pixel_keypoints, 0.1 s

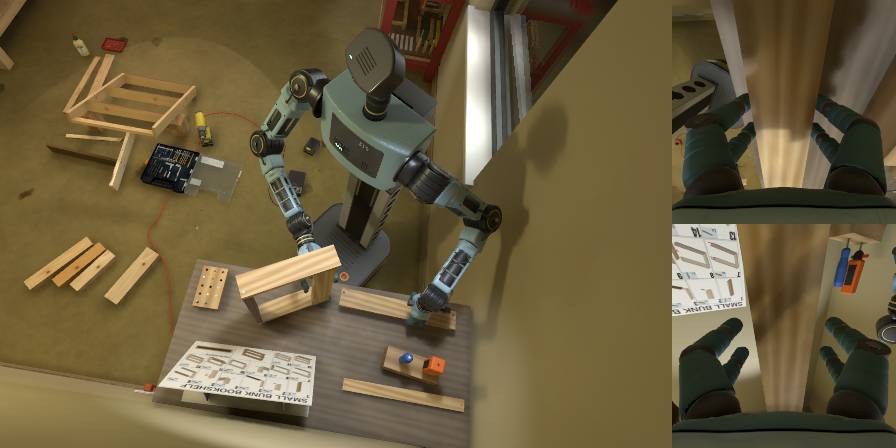R -50 190 1262, 35 87 -35, 93 -29 21, 85, tips 19 -51 131, 19 51 131, -19 51 131, -19 -50 131. L 281 316 1392, -8 40 91, -20 89 -41, 56, tips 19 35 130, 19 -37 131, -19 -37 131, -19 36 131. Base. Camera 1441, 8 -40 -91

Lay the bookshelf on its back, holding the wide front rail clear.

R473539499467596498501580500t500500500i500500500m500500500r500500500 L586619500575642502578617497t500456481i500563458m500562458r500439459
